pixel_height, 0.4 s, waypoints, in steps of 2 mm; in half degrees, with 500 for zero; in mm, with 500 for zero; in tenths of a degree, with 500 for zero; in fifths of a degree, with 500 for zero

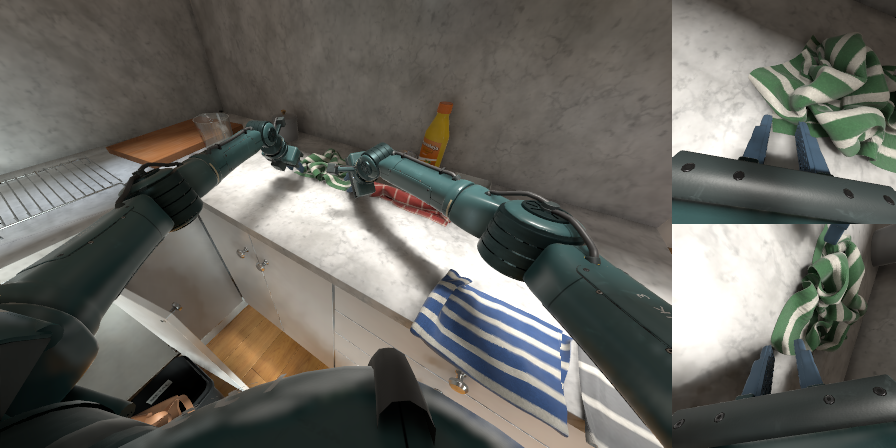R 41 372 597, -24 70 67, -24 -71 66, 26. L -137 370 700, 26 76 59, 91 1 -41, 30. Base. Head 12 42. Camera 1312, 0 67 74, 100 0 0

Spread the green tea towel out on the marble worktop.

R346181470 L296169466500500500500 B500500500 E501500
